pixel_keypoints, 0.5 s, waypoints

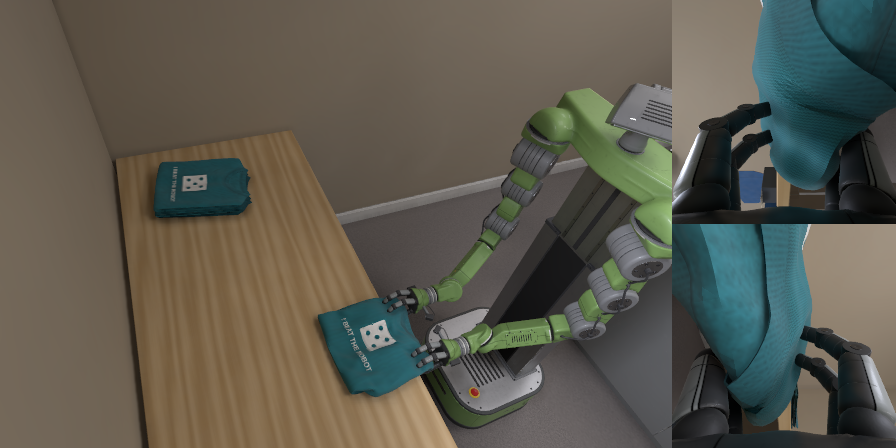R 174 290 1527, -93 24 -29, 6 -67 -74, 26, tips 18 -20 142, 18 22 144, -18 20 144, -18 -19 143. L 250 435 1406, -93 23 -28, -6 66 75, 22, tips 18 20 142, 18 -19 143, -18 -19 143, -18 18 144. Base. Camera 2100, 8 -67 -74

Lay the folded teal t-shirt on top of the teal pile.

R581609500551627497552621505t500498503i500491500m500492501r500507501 L613686500579707498580701503t500502503i500507502m500507501r500493501 B500500500
